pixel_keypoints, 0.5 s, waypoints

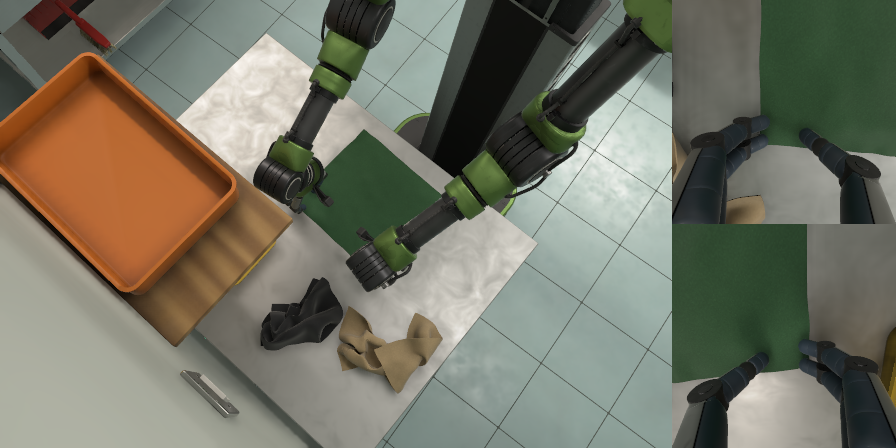R -68 -65 1378, -2 31 95, -69 69 -24, 32, tips 0 -25 145, 12 24 147, -12 24 146. L 111 98 1329, -2 31 95, 69 -69 23, 32, tips 0 25 146, 12 -24 147, -12 -24 146. Base. Camera 2141, 0 -28 -96

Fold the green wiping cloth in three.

R467429502477448501463467503t500502500i500497500m500498500 L554543503555553502541574503t500498500i500502499m500502500 B500500500
